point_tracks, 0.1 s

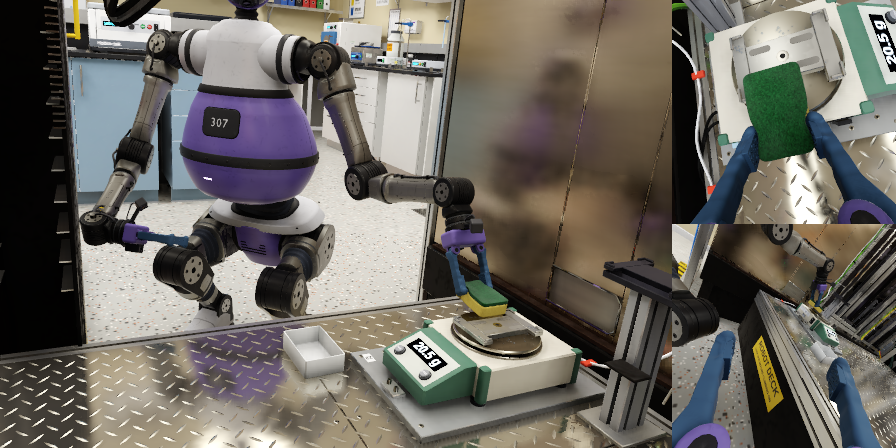R -400 42 1389, 99 15 -3, -2 -6 -100, 100. L 292 132 1173, 16 96 -21, -91 6 -40, 49. Camera 598, 7 -95 -29
0: (129.2, 232.4, 1.393)
1: (182.9, 240.5, 1.449)
2: (168.1, 238.9, 1.329)
10: (460.8, 230.6, 1.198)
11: (459.1, 287.0, 1.159)
12: (485.5, 283.6, 1.187)

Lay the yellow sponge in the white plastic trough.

0: (129.2, 232.4, 1.393)
1: (182.9, 240.5, 1.449)
2: (168.2, 238.9, 1.329)
10: (462.5, 221.6, 1.187)
11: (462.1, 277.9, 1.145)
12: (488.0, 274.9, 1.172)
